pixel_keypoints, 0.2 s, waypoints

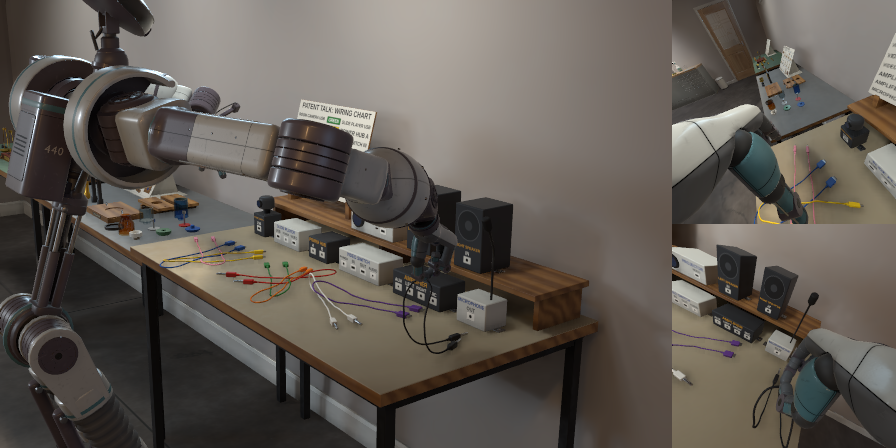R 203 124 1855, -13 91 40, 77 -16 62, 0, tips 24 48 134, 28 64 137, 9 56 78. L -380 -165 2538, 20 90 39, 58 21 -79, 83, tips 21 14 152, 22 -125 154, 8 -55 93. Base. Camera 1571, 0 -97 -26

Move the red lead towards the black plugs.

R572572484561646485567642485t502514492i503485490m500501499 L365362501384422499366414502t500500500i500496498m500500500 B500500500
